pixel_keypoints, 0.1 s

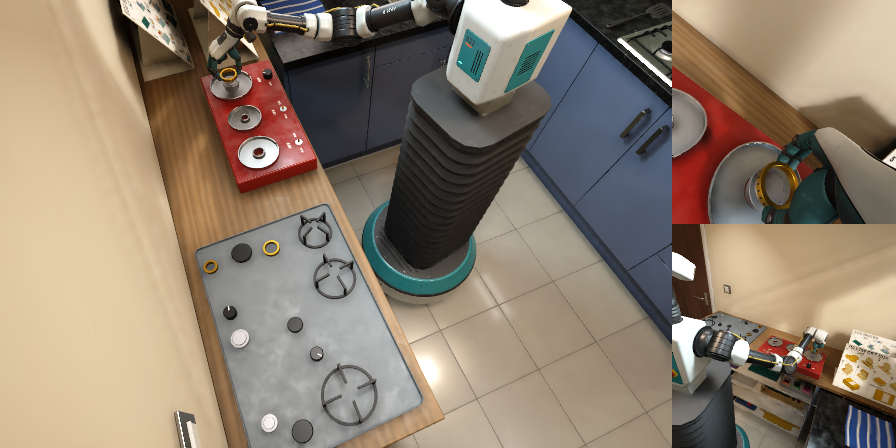R -363 -509 1360, 1 49 87, -92 34 -18, 50, tips 16 15 124, 24 80 125, 6 80 125, -10 43 56, -22 42 51. Base. Camera 1975, 0 -49 -87

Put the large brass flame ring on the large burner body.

R384230504400273503385279505t501518497i499490499m500492498r500500500l501499501 B500500500
